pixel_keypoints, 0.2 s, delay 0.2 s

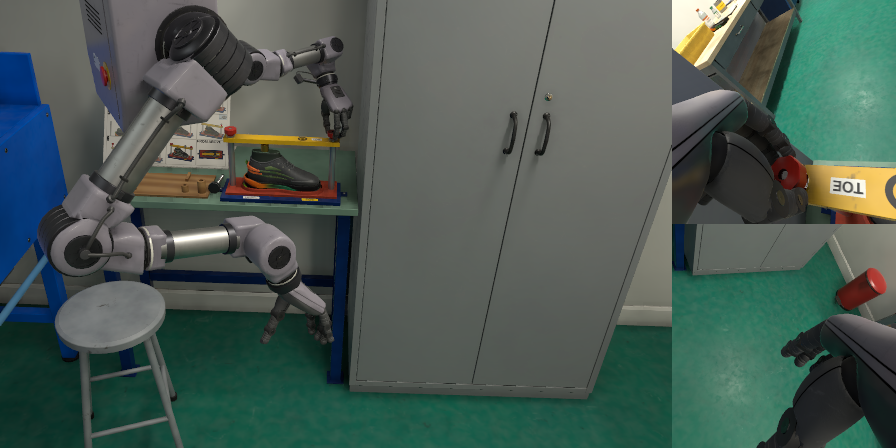R -89 220 1204, -24 92 30, 79 1 62, 96, tips 15 -12 123, 26 105 124, 5 106 125, -16 106 122, -40 102 103. L -9 -275 1826, -4 86 51, -57 -44 70, 28, tips 17 -25 124, 22 -68 125, 5 -69 125, -12 -42 56, -28 -40 51. Base. Camera 1691, 4 -86 -51

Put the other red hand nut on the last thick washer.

R468583500t500500500i500500500 L497305500491357502501367498t499501500i500499500m500499500r500500501l500501501 B500500500
